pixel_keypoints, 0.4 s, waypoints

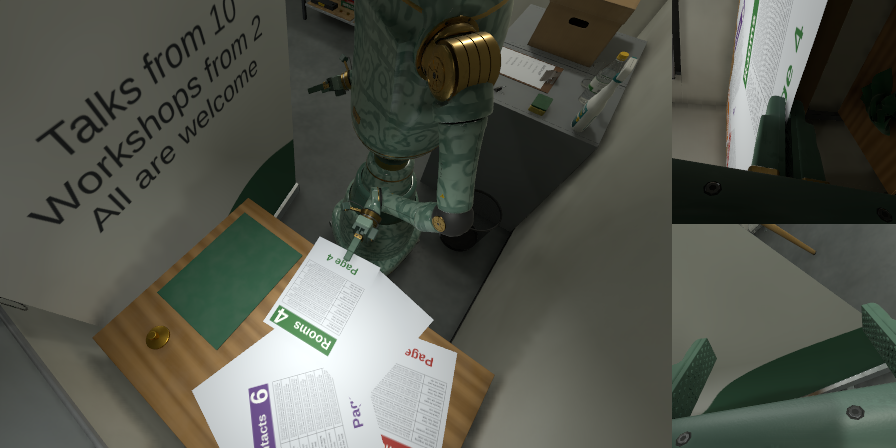R -74 -549 1272, -88 8 46, 40 -38 83, 110. L 37 99 930, -48 85 -21, 12 30 95, 2. Base. Camera 861, 1 -50 -87

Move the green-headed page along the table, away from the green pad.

R507287500474300499488299499 L534500488515552485515551494 B500500499
